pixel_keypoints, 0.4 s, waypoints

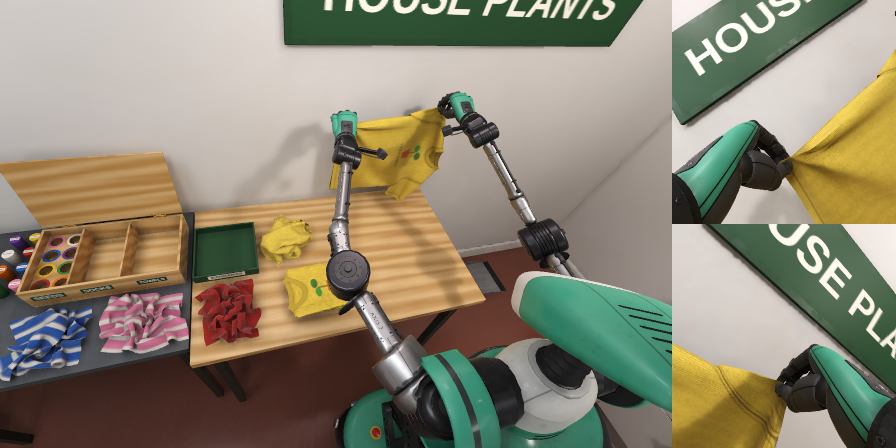R 358 -389 1043, -22 -18 96, -6 -98 -19, 0, tips 18 47 122, 19 60 127, 5 53 125, -12 50 122, -27 51 109. L 36 -315 1003, -8 -18 98, -7 98 17, 0, tips 16 -45 122, 16 -60 126, 4 -54 124, -12 -50 122, -28 -53 109. Base. Camera 971, 10 -64 -76

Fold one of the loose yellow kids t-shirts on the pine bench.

R628331492607349494607336493t502525487i501477491m500492496l500500500 L517361493512374494512365495t503475486i503522491m501508496r500500500l500500500 B500500500
